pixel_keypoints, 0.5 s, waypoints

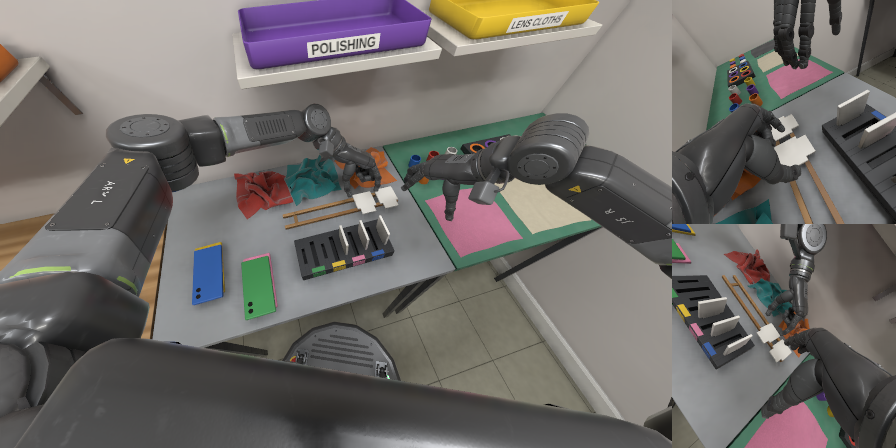R 205 -54 504, 1 53 85, -66 -63 40, 96, tips 15 -12 123, 21 106 124, 4 106 125, -13 107 122, -28 104 102. L 76 -96 633, 14 76 64, -98 20 -2, 41, tips 15 -9 125, 15 -84 126, 6 -44 74, -10 -40 66, -22 -40 60. Base. Head 8 54. Camera 555, -1 -53 -85

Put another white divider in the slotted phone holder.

R611401500 L523403594518463567534458575t500499500i500501500m500500500r500500500l500500500 B500500500 E500500
